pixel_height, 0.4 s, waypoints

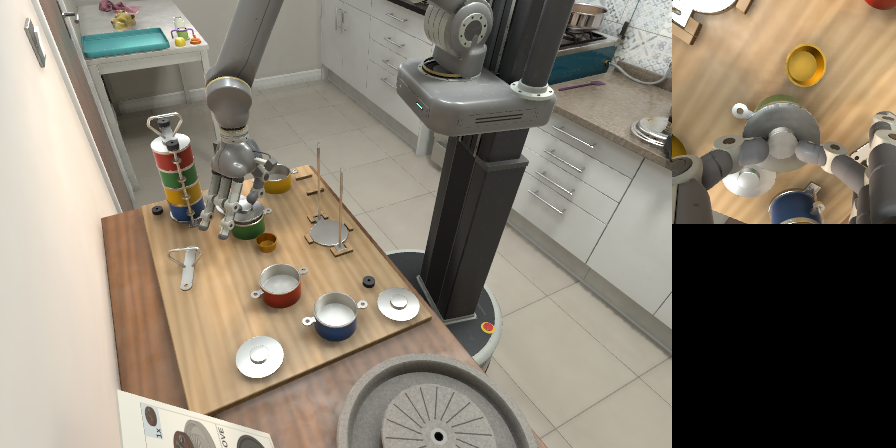R -209 617 795, 0 100 -7, -53 -6 -85, 25, tips 0 -27 158, 30 102 174, 0 21 160, -30 102 174. Base. Camera 701, 1 64 77, 100 -1 0

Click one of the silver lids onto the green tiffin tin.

R244211070500500500486t500503498i500506496m500495498r500506496 B500500500
